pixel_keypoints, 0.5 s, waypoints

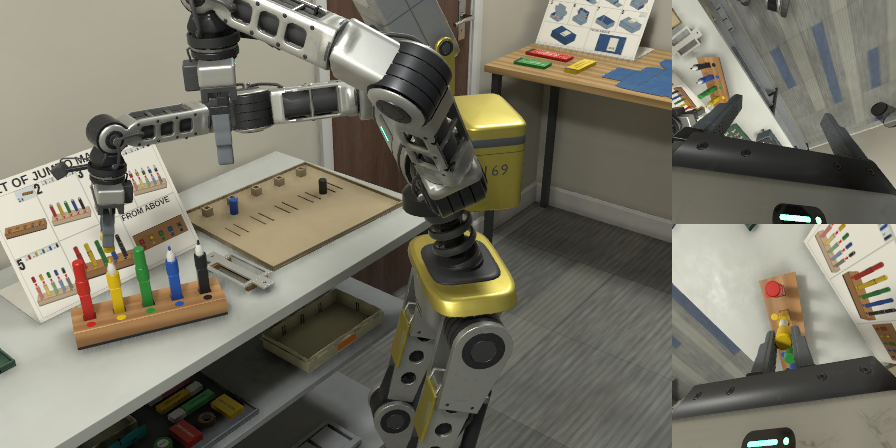R -437 26 1535, -12 90 41, -36 -42 83, 21. L -156 -119 1127, 4 88 47, 14 46 -88, 110. Base. Camera 935, -4 -88 -47

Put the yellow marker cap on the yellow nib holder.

R271439500271529506270522495 L380247500 B500500500
